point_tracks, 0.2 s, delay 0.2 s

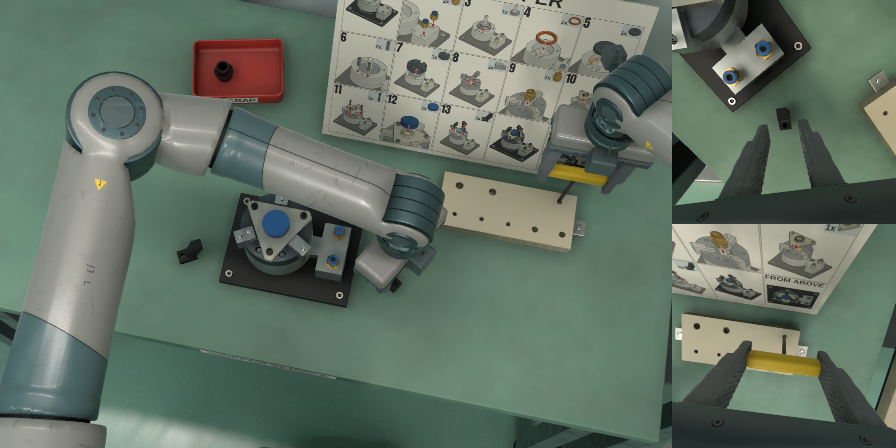R 333 -65 1301, -1 31 95, 98 19 -5, 79. L 80 67 1315, -1 32 95, 66 -71 25, 36. Base. Camera 1328, 1 -32 -95
0: (598.6, 142.4, 1.187)
1: (539.3, 169.9, 1.304)
2: (609.9, 183.2, 1.299)
10: (398.5, 245.3, 1.201)
11: (404.7, 256.3, 1.322)
12: (379.0, 285.0, 1.308)
base: (0.000, 0.000, 0.000)

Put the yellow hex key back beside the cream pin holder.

0: (596.7, 145.4, 1.197)
1: (541.4, 173.1, 1.313)
2: (604.5, 185.0, 1.309)
10: (398.4, 245.5, 1.201)
11: (404.7, 256.4, 1.322)
12: (379.0, 285.1, 1.308)
